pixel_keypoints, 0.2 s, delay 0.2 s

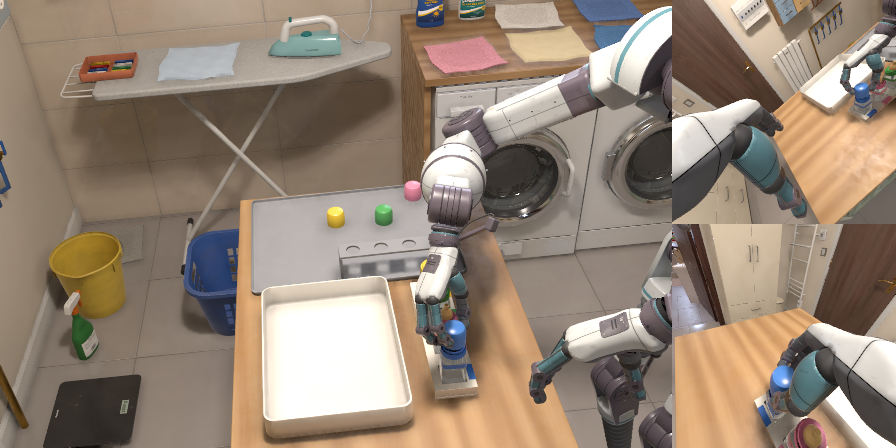R 235 215 1541, 34 89 31, -72 45 -53, 40, tips 22 27 153, 34 88 154, 8 88 154. L 381 249 1154, 6 80 60, 99 3 -14, 119, tips 21 14 152, 30 -130 154, 6 -130 154. Base. Camera 1268, -6 -80 -60

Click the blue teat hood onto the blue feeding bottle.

R599581501623650500609667505t502528493i498487497m500486496 L761660500 B500500500
